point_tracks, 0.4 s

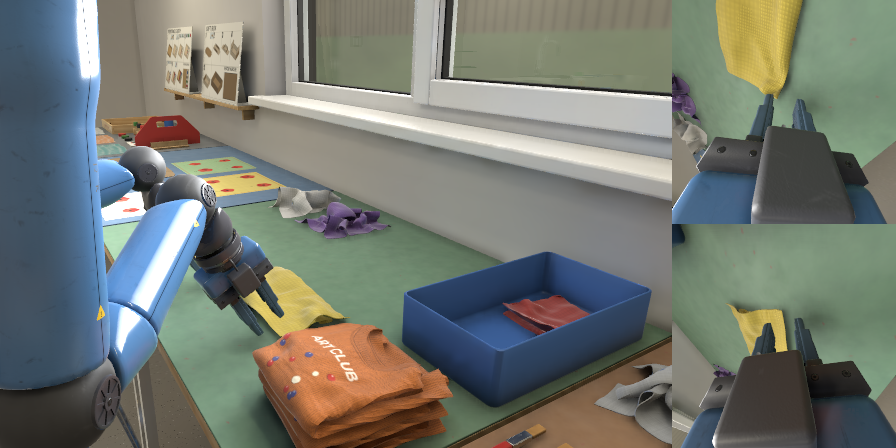R -109 141 814, 39 76 52, -73 60 -32, 30. L -233 79 1000, 39 76 52, -75 59 -30, 30. Base. Camera 1209, 0 -95 -32
0: (224.3, 258.8, 0.751)
1: (276.3, 305.0, 0.822)
2: (250.7, 326.7, 0.806)
10: (175.4, 215.8, 0.938)
11: (199.6, 273.3, 0.993)
12: (221.4, 256.8, 1.008)
base: (0.000, 0.000, 0.000)

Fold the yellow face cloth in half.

0: (229.9, 240.7, 0.763)
1: (273.1, 292.6, 0.836)
2: (250.2, 313.7, 0.808)
10: (176.2, 204.3, 0.951)
11: (196.6, 263.1, 1.003)
12: (218.9, 248.1, 1.020)
